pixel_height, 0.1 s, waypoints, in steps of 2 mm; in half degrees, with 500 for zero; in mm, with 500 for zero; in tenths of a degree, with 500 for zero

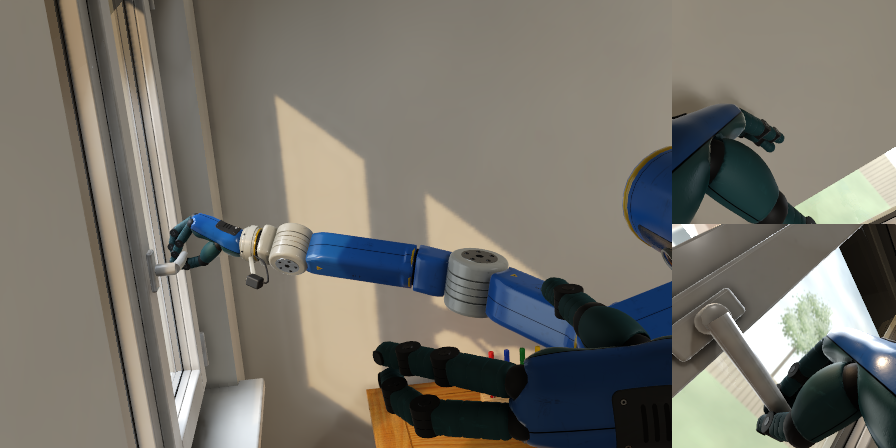R -334 407 1351, -85 47 23, -47 -88 6, 0, tips 16 26 125, 20 38 120, 5 44 120. L 66 190 427, -43 -1 90, 90 -13 42, 96, tips 15 12 123, 21 -106 124, 4 -106 125. Base. Camera 1711, -3 27 96, 100 9 0

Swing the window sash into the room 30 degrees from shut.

R172241664507499502499t504541484i499493496m500499499 L482328760500500500500 B500500500
